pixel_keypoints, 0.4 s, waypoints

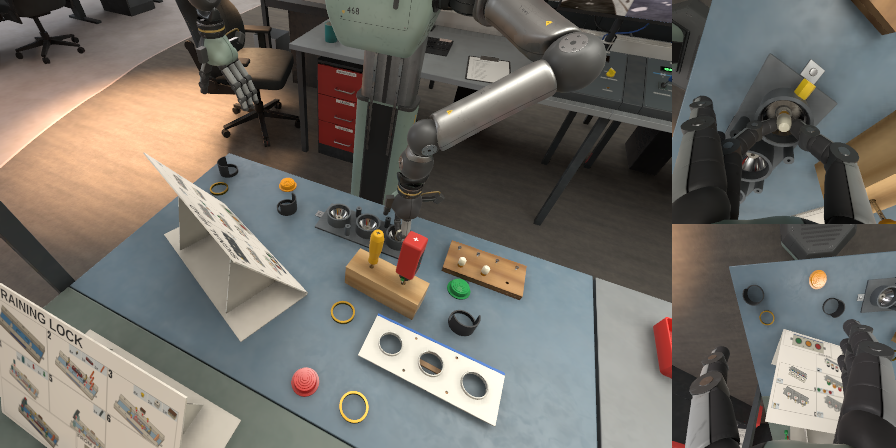R -288 -340 912, -2 68 73, 90 33 -29, 126, tips 0 -75 145, 23 74 147, 0 74 147, -23 74 147. L 174 20 957, -3 68 73, 7 73 -68, 11, tips 0 15 144, 23 -85 143, 0 -14 146, -23 -79 145. Base. Camera 759, 2 -68 -73

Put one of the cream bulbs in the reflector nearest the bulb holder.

R380234499368297499413315500i500500500 L569462500563518497561501503t500502500i500504502m500498500r500500500 B500500500
